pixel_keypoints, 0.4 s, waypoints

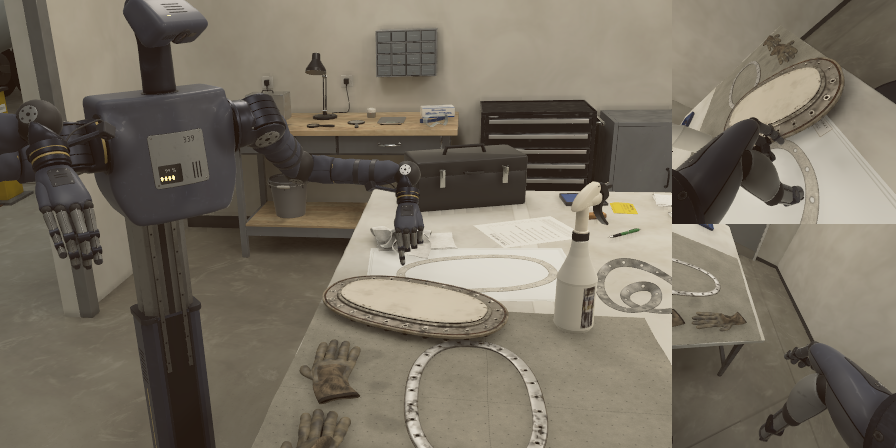R -410 39 1070, 4 95 32, 56 25 -79, 96, tips 15 -12 123, 21 106 124, 4 106 125, -13 107 122, -28 104 102. L 180 82 1770, 5 95 32, 9 -32 94, 47, tips 15 -4 125, 15 -89 126, 6 -44 74, -10 -40 66, -21 -39 60. Camera 719, -4 -95 -32

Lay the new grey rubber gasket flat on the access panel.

R237428500t500500500 L565507506564562504565576508t499499500i500500500m500500499r500500500l500500499
